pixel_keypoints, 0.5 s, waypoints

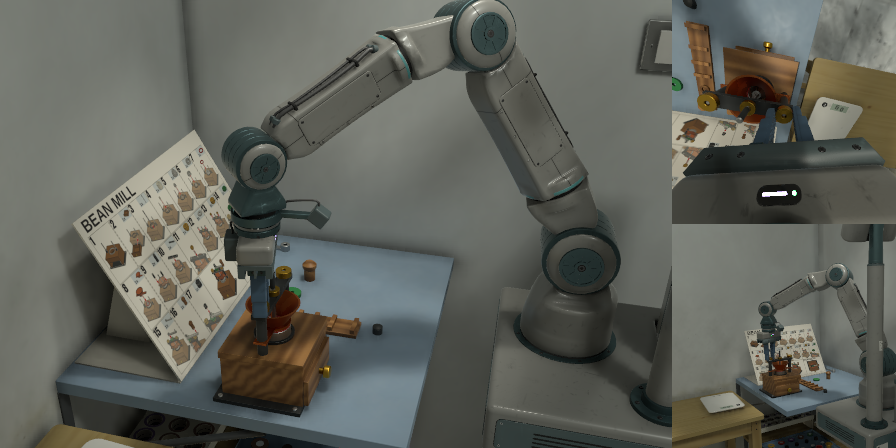R -108 114 1076, -1 89 46, 1 46 -89, 24. Camera 767, 1 -89 -46

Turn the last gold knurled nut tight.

R421506500430612488419619512
